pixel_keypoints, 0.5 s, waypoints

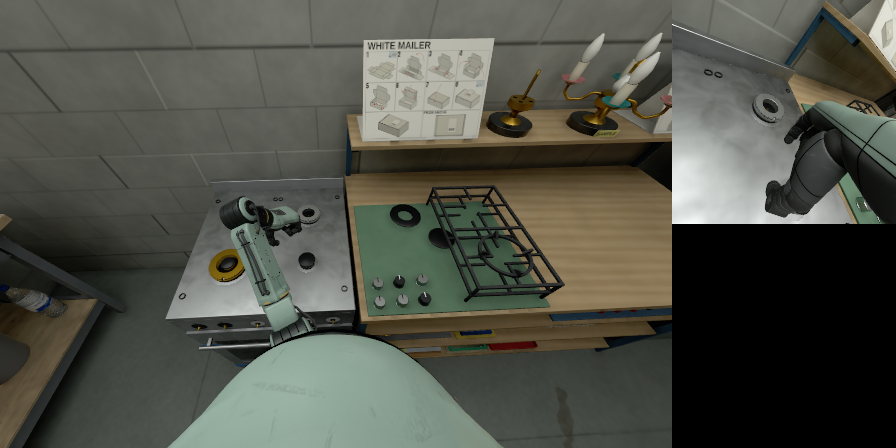R -176 39 837, 0 64 77, 63 -60 50, 45, tips 20 16 143, 20 107 150, 8 53 89, -13 48 80. Base. Head -1 50. Camera 1641, 0 -64 -77

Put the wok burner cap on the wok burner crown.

R490468547486509548495496538t502507486i501484482m500500500r500500500 B500500500
